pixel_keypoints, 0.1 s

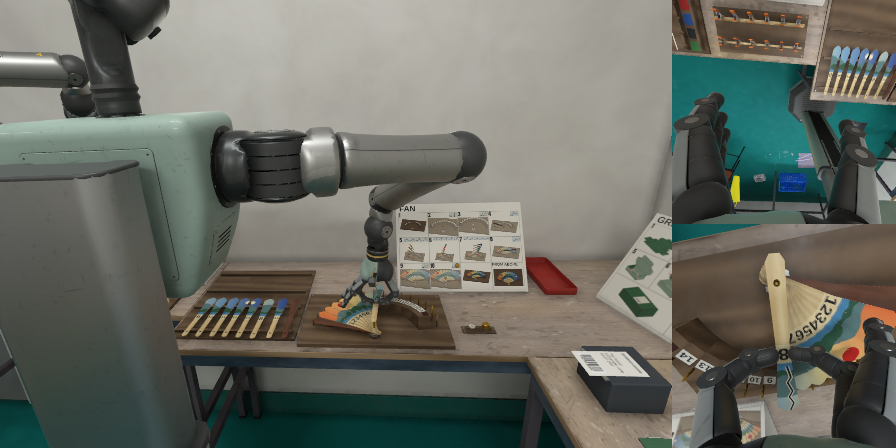R 114 229 1058, 0 94 34, -98 -6 17, 8, tips 0 -14 129, 23 90 139, 0 12 131, -23 96 135. L -647 -97 1021, 5 94 33, 99 -2 -11, 126, tips 0 76 145, 23 -74 147, 0 -74 147, -23 -74 147. Base. Camera 632, -5 -94 -33

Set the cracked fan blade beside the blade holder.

R533554498534611499527611497t500503499i500500500m500495498r500500500 L255381501291445500243447500 B500500500
